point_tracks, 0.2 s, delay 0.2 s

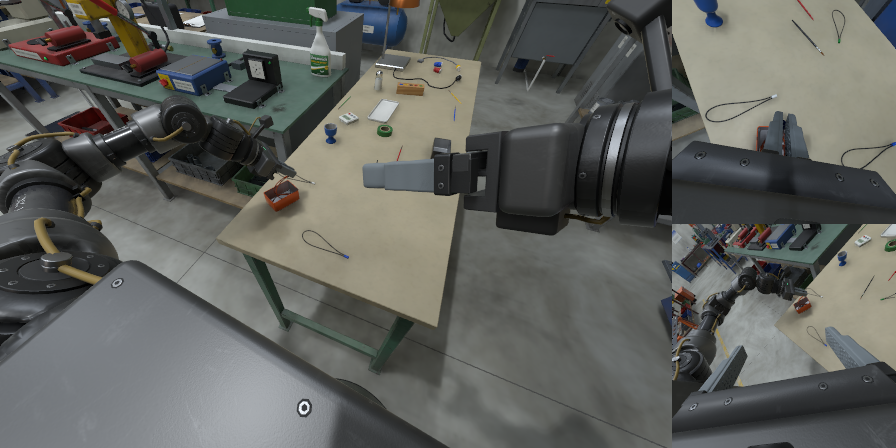R 83 -55 248, -59 -15 79, 80 -22 56, 110. L -131 -150 718, 59 19 78, 50 67 -55, 6. Camera 558, 0 -63 -77
0: (586.2, 162.4, 0.153)
1: (371.2, 175.4, 0.212)
2: (453.6, 162.2, 0.284)
10: (254.1, 153.7, 0.624)
11: (291.3, 173.3, 0.711)
12: (287.7, 168.3, 0.725)

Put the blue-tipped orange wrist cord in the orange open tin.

0: (586.5, 162.5, 0.153)
1: (371.6, 175.4, 0.212)
2: (453.9, 162.2, 0.284)
10: (248.0, 170.0, 0.642)
11: (284.6, 186.6, 0.730)
12: (282.0, 182.6, 0.741)
